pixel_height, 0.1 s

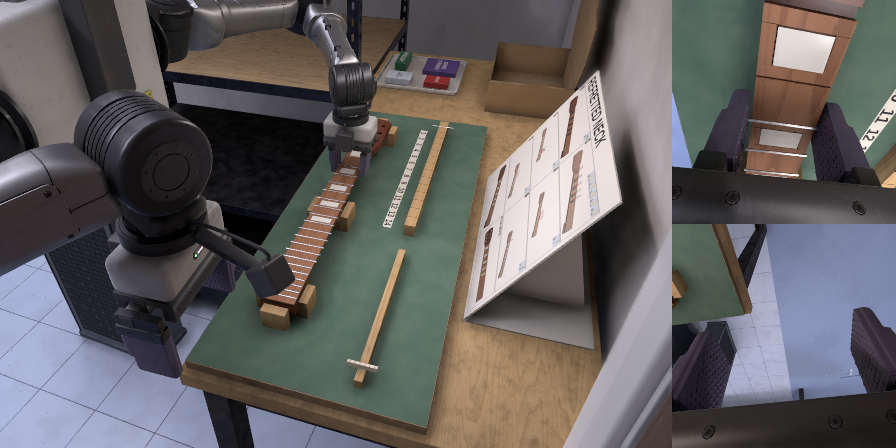R -139 363 325, 0 100 0, -29 0 -96, 94. L 22 568 910, 0 100 0, 95 0 -31, 49. Base. Camera 638, -1 62 78, 100 1 0

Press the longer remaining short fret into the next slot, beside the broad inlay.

R188315274 L349164069500500500515 B500500500
